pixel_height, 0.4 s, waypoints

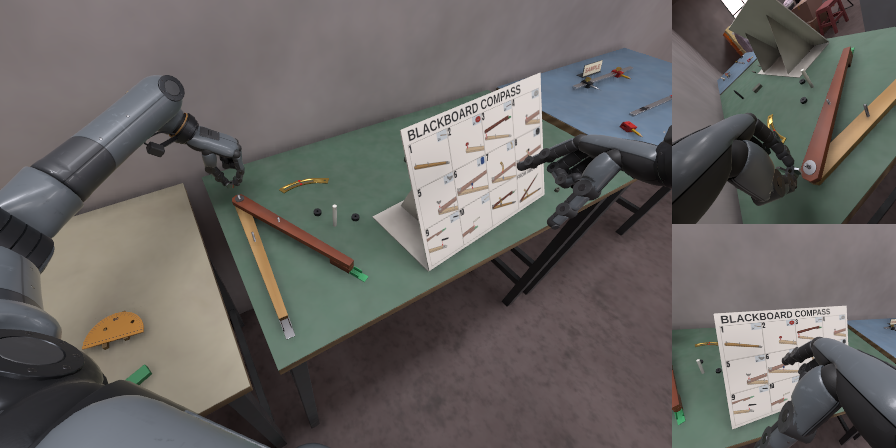R 315 325 355, -50 87 5, 8 -1 100, 71, tips 17 -13 122, 29 105 124, 6 44 75, -13 40 67. L -250 490 575, 1 100 0, -97 1 -25, 2, tips 16 -32 123, 24 -57 124, 6 -45 63, -14 -43 57. Base. Head 19 49. Camera 570, 0 75 66, 100 0 0

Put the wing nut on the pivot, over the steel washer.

R542190244500500500499t500500500i500501500m500500500r500500499 L232181076500500500498t502491498i499509497m500500500r500500500
